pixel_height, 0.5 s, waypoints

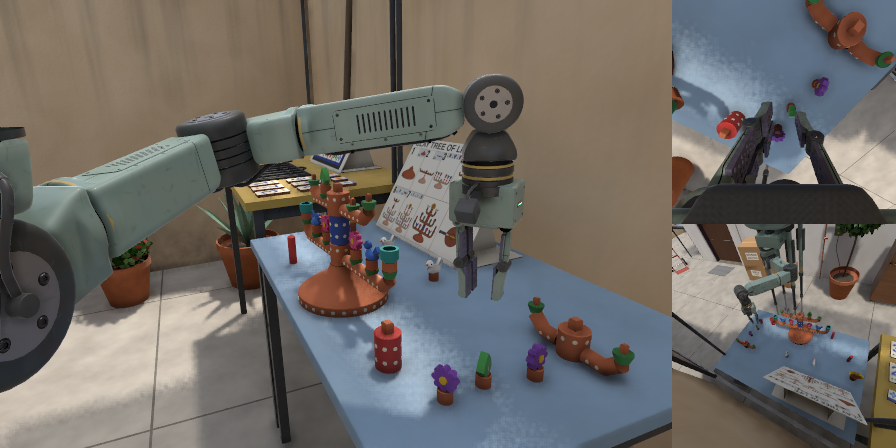R 194 265 552, 2 100 2, 80 0 -59, 29. Base. Camera 408, -1 29 96, 100 5 0

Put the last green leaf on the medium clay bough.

R485330088498507502500
